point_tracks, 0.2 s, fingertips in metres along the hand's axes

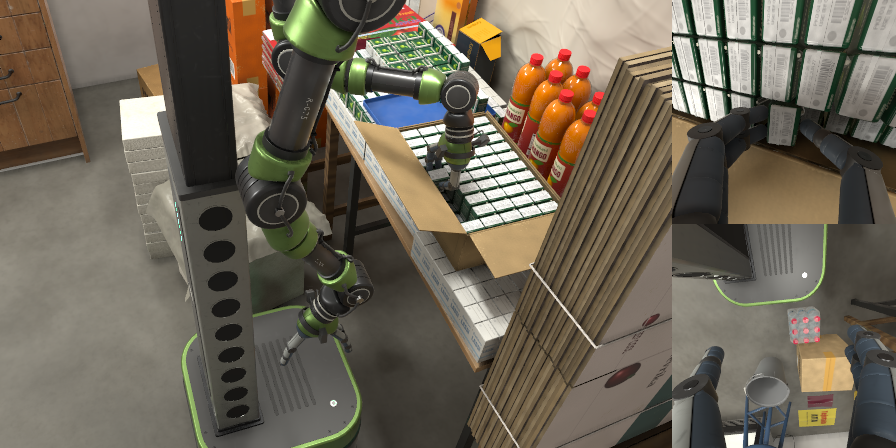R -45 288 1488, -5 69 73, 94 -20 26, 126, tips 0 -75 146, 12 74 147, -12 74 147. L 238 -113 1527, -17 43 89, 32 88 -36, 33, tips 0 26 145, 12 -24 147, -12 -25 147. Base. Camera 1976, 5 -69 -72
0: (316.6, 319.8, 1.400)
1: (283.6, 359.1, 1.469)
2: (345.4, 342.6, 1.506)
3 thumb: (0.000, -0.075, 0.146)
4 index: (0.012, 0.074, 0.147)
5 middle: (-0.012, 0.074, 0.147)
10: (455.3, 146.5, 1.420)
11: (442.3, 183.8, 1.517)
12: (433.7, 164.2, 1.536)
13 thumb: (0.000, 0.026, 0.145)
14 index: (0.012, -0.024, 0.147)
15 middle: (-0.012, -0.025, 0.147)
base: (0.000, 0.000, 0.000)

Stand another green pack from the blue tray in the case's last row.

0: (316.7, 319.9, 1.400)
1: (283.7, 359.1, 1.468)
2: (345.5, 342.6, 1.506)
10: (455.4, 146.6, 1.420)
11: (442.4, 184.0, 1.517)
12: (433.7, 164.2, 1.536)
14 index: (0.012, -0.024, 0.146)
15 middle: (-0.012, -0.026, 0.147)
